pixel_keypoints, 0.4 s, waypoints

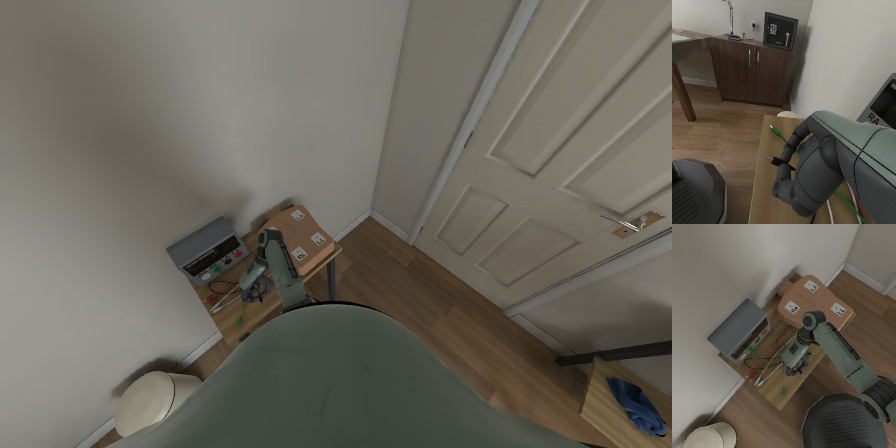R -301 295 895, 18 83 53, -91 34 -22, 0, tips 23 45 128, 26 68 131, 8 54 76, -13 52 67. Base. Camera 939, 0 -60 -80

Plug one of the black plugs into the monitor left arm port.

R414567513423602501418602507t504524484i503477484m500500500r500500500 B500500500
